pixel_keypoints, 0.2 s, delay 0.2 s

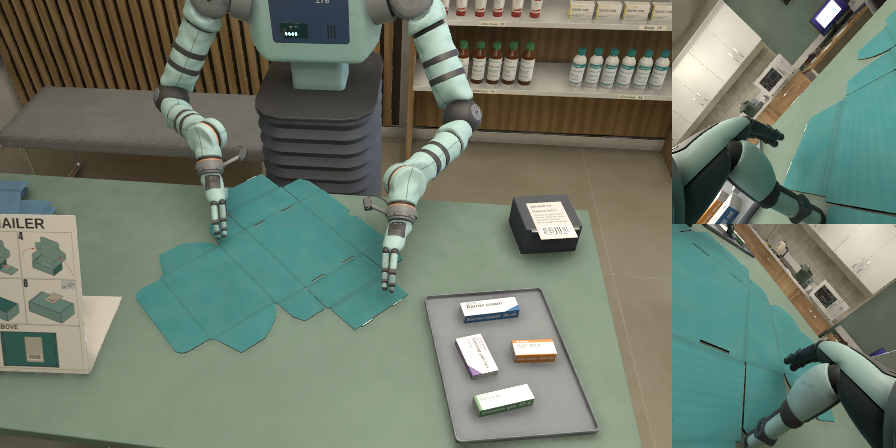R -261 -2 1440, 7 87 49, 12 48 -87, 81, tips 13 -10 103, 18 89 104, 3 90 105. L 110 108 1281, -4 95 31, 17 -30 94, 81, tips 14 12 102, 18 -89 104, 3 -90 105. Base. Camera 967, -4 -75 -67

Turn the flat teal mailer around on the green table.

R358452469369514465360542458t500502501i500500500m500500500 L557472528556535533550565539t501500500i500500500m500500500 B500500500
